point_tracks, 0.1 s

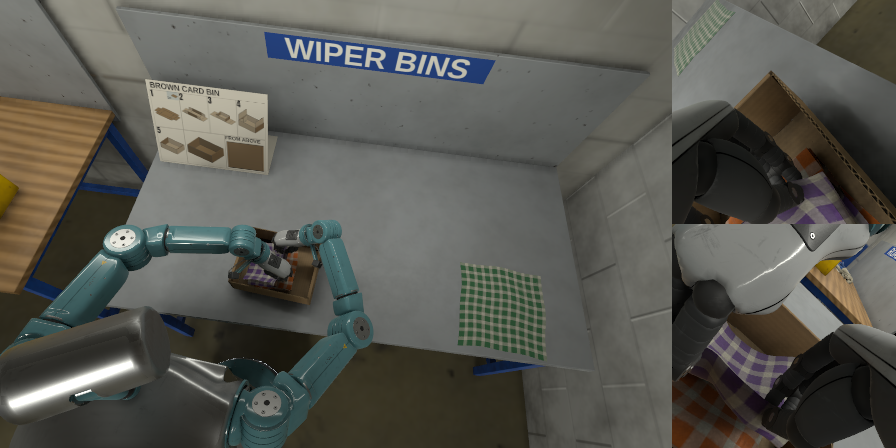R -167 86 1168, -18 41 89, -96 -27 -8, 0, tips 16 42 123, 22 56 124, 4 58 124. L -187 167 1127, -18 41 89, -96 -27 -7, 0, tips 15 -43 123, 20 -56 125, 4 -55 124. Base. Camera 1978, 5 -44 -90
0: (286.4, 235.4, 1.060)
1: (287.1, 250.1, 1.168)
2: (281.1, 248.5, 1.167)
3: (0.016, 0.042, 0.123)
4: (0.022, 0.056, 0.124)
5: (0.004, 0.058, 0.124)
10: (277.2, 263.9, 1.020)
11: (272.9, 274.9, 1.127)
12: (279.0, 276.5, 1.128)
13: (0.015, -0.043, 0.123)
14: (0.020, -0.056, 0.125)
15: (0.004, -0.055, 0.124)
base: (0.000, 0.000, 0.000)

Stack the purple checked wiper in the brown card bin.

0: (290.5, 237.6, 1.069)
1: (290.8, 252.0, 1.177)
2: (284.9, 250.4, 1.175)
3: (0.017, 0.057, 0.117)
4: (0.021, 0.046, 0.120)
5: (0.004, 0.054, 0.122)
10: (281.8, 266.3, 1.027)
11: (277.0, 276.7, 1.134)
12: (283.1, 278.3, 1.135)
13: (0.017, -0.058, 0.117)
14: (0.020, -0.044, 0.120)
15: (0.004, -0.051, 0.122)
